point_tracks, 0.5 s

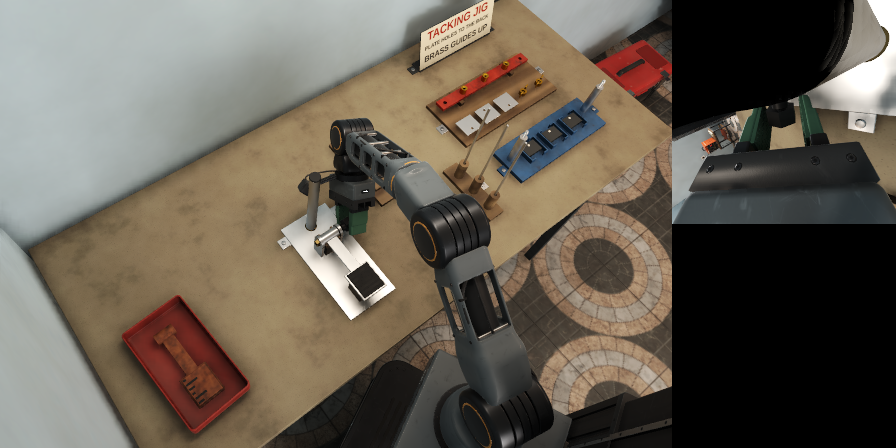R 32 2 1180, 0 93 36, -53 -30 79, 36. Base. Camera 1088, 8 -47 -88
0: (350.9, 168.6, 1.137)
1: (357.9, 227.9, 1.157)
2: (343.1, 219.8, 1.202)
base: (0.000, 0.000, 0.000)

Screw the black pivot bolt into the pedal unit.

0: (379.2, 194.3, 1.092)
1: (350.7, 226.1, 1.180)
2: (345.3, 218.3, 1.182)
